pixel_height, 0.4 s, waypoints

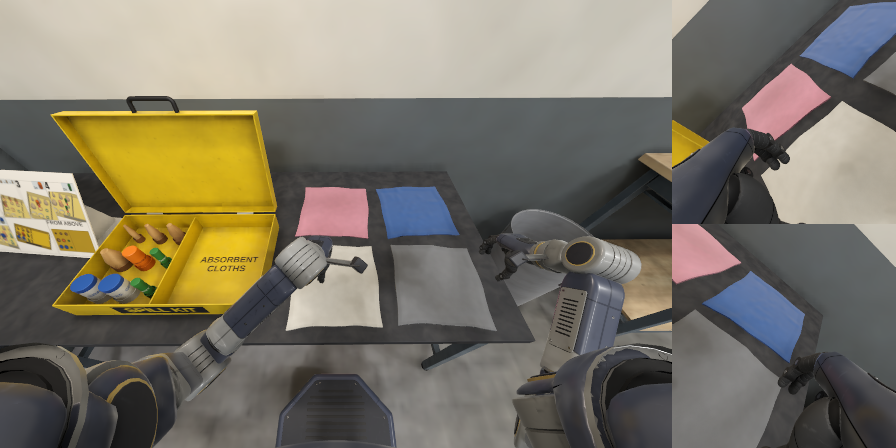R 426 537 310, 0 100 0, -1 0 100, 66, tips 15 6 124, 24 87 125, 6 87 125, -10 40 66, -22 40 59. L -33 545 308, 0 100 0, -11 0 -99, 66, tips 15 -6 124, 24 -86 125, 6 -87 126, -10 -40 66, -21 -39 60. Base. Head 0 50. Camera 698, 0 77 64, 100 0 0

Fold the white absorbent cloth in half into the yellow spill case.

R466259154500474500486t500506500i500493500m500493500r500500500l500500500 L324269147500523500485t500493500i500507500m500507500r500500500l500500500
